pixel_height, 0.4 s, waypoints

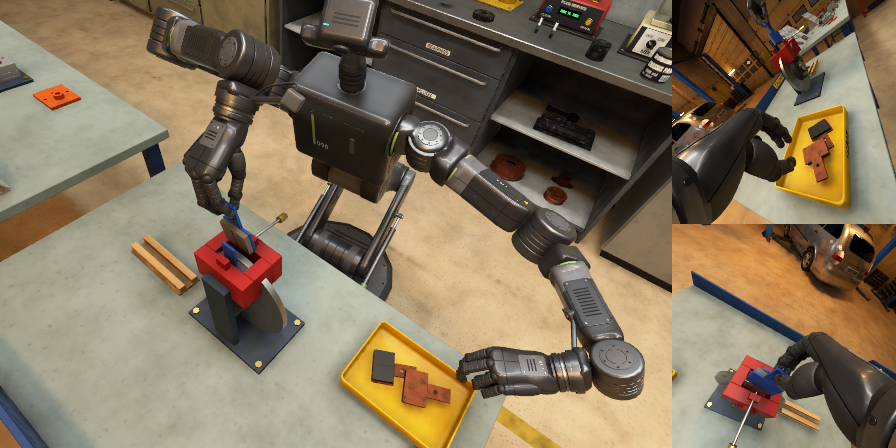R -124 466 437, 14 98 -11, -61 0 -79, 0, tips 16 40 123, 23 54 125, 6 53 125, -10 43 56, -22 42 51. L 324 688 262, -37 93 4, 92 37 -11, 21, tips 15 -29 124, 24 -65 125, 6 -65 125, -10 -40 66, -21 -39 60. Base. Camera 828, 8 74 66, 99 -10 0

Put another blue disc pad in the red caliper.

R230208356499498500500t508546467i494474486m498475483r500500500l501500500 L472375141500500500501t500500500i500499500m500499500r500500500l500500500 B500500500
